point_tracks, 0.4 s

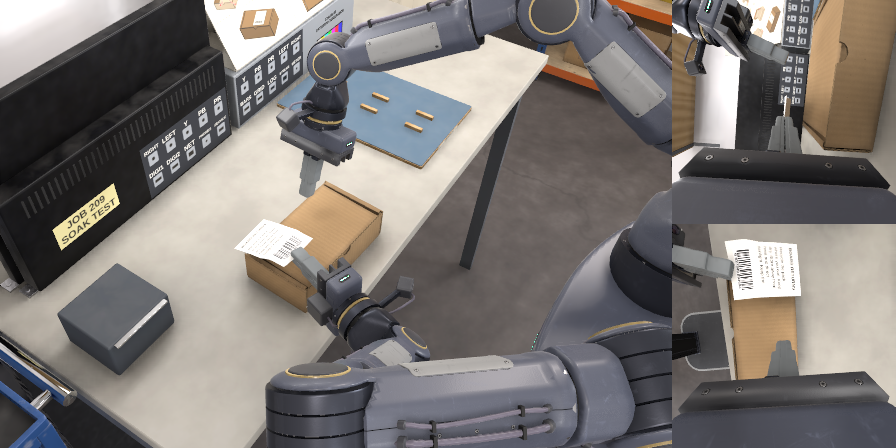R -47 -59 1076, -20 83 52, -82 -43 37, 0. L -54 51 991, -61 -58 53, -1 68 73, 0. Base. Camera 875, 3 -68 -74
0: (320.3, 121.5, 1.014)
1: (311.4, 189.7, 1.073)
2: (301.7, 184.7, 1.080)
10: (348.4, 307.8, 0.928)
11: (299.5, 260.7, 0.999)
12: (299.2, 252.3, 0.984)
base: (0.000, 0.000, 0.000)

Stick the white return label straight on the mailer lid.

0: (320.4, 121.5, 1.014)
1: (311.5, 189.7, 1.073)
2: (301.7, 184.7, 1.080)
10: (386.4, 276.3, 0.985)
11: (337.7, 233.4, 1.055)
12: (338.0, 225.0, 1.040)
